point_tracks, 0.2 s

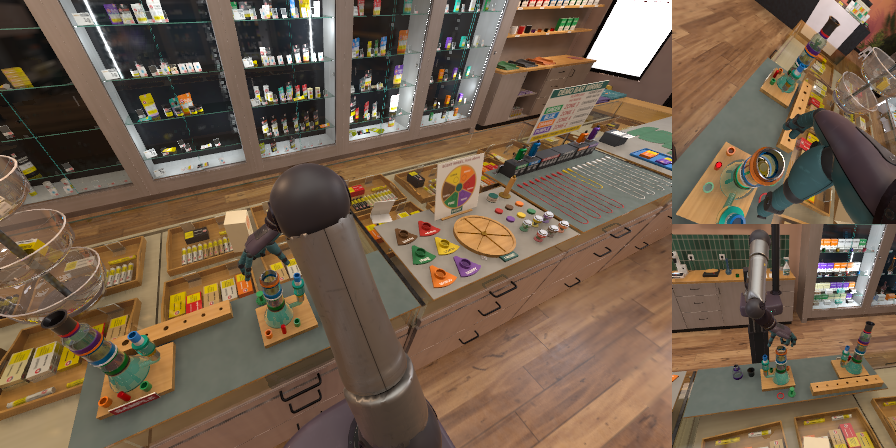R -196 126 752, 6 79 61, -91 29 -28, 96, tips 14 -11 123, 23 103 125, 6 97 126, -10 40 66, -21 39 60. Base. Camera 866, 0 -75 -66
0: (255.3, 235.3, 0.679)
1: (285.5, 261.0, 0.768)
2: (244.9, 274.8, 0.735)
3: (0.014, -0.011, 0.123)
4: (0.023, 0.103, 0.125)
5: (0.006, 0.097, 0.126)
6: (-0.010, 0.040, 0.066)
7: (-0.021, 0.039, 0.060)
base: (0.000, 0.000, 0.000)

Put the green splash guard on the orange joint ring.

0: (255.3, 235.2, 0.679)
1: (285.5, 261.0, 0.768)
2: (245.0, 274.8, 0.735)
3: (0.015, -0.012, 0.123)
4: (0.023, 0.106, 0.124)
5: (0.007, 0.107, 0.125)
7: (-0.022, 0.039, 0.059)
